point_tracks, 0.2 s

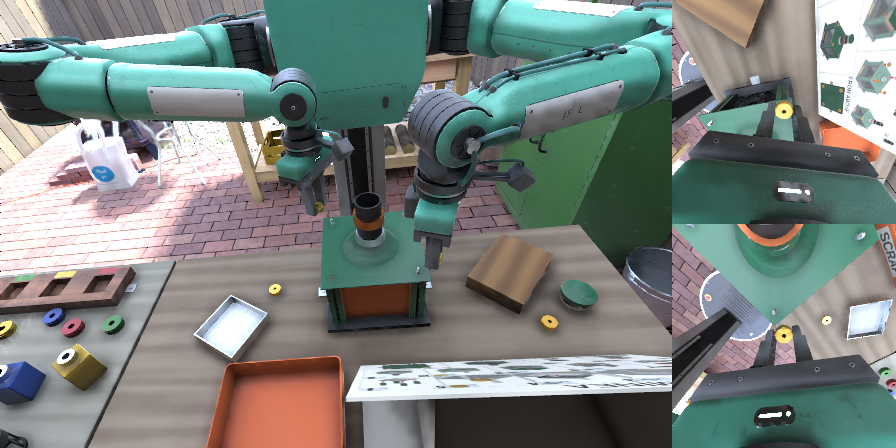R -38 -38 645, 13 75 65, -51 61 -60, 25. L 153 46 516, 12 74 66, -37 65 -67, 25. Base. Camera 1392, -12 -75 -65
0: (303.5, 148.0, 0.567)
1: (321.4, 196.8, 0.658)
2: (308.8, 210.0, 0.632)
10: (439.8, 189.9, 0.437)
11: (430.6, 262.8, 0.501)
12: (435.4, 242.5, 0.531)
base: (0.000, 0.000, 0.000)

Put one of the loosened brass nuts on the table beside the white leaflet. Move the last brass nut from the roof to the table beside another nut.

0: (286.4, 156.4, 0.577)
1: (303.1, 206.9, 0.661)
2: (296.1, 212.5, 0.650)
10: (459.9, 197.5, 0.436)
11: (448.6, 263.5, 0.508)
12: (451.7, 254.3, 0.521)
